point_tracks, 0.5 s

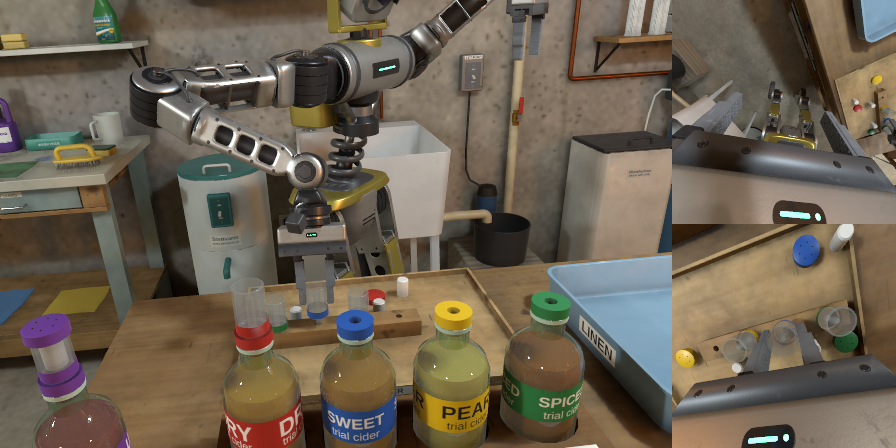R -33 121 859, 6 99 9, -100 6 0, 35. L 408 -369 1099, 5 92 38, -57 34 -74, 110. Base. Camera 529, -5 -92 -38
0: (310.8, 224.2, 0.848)
1: (331.9, 294.3, 0.859)
2: (299.3, 296.3, 0.859)
10: (530.5, -10.7, 1.053)
11: (515.9, 53.6, 1.050)
12: (534.0, 48.0, 1.147)
base: (0.000, 0.000, 0.000)

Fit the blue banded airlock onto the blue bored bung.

0: (312.3, 184.7, 0.765)
1: (331.3, 262.9, 0.777)
2: (305.1, 264.9, 0.776)
